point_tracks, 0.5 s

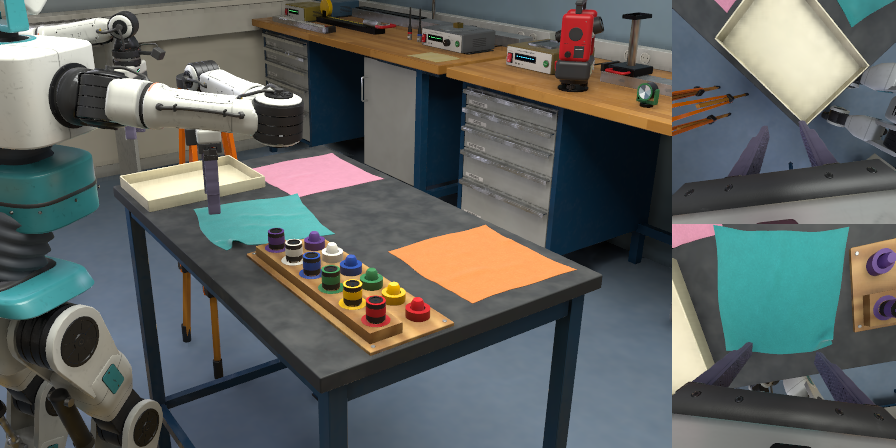R -264 -56 1649, 1 92 39, 22 38 -90, 115. L -502 -234 1940, 1 92 38, -10 38 -92, 56. Base. Camera 628, -2 -92 -39
0: (207.1, 142.5, 1.602)
1: (208.9, 186.1, 1.709)
2: (213.6, 208.1, 1.588)
10: (129.2, 82.1, 1.895)
11: (129.5, 133.8, 1.905)
12: (139.7, 125.7, 1.975)
base: (0.000, 0.000, 0.000)

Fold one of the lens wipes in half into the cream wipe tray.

0: (221.9, 141.7, 1.588)
1: (232.9, 186.9, 1.687)
2: (217.5, 206.2, 1.584)
10: (132.3, 86.8, 1.904)
11: (130.8, 138.2, 1.916)
12: (144.5, 129.9, 1.984)
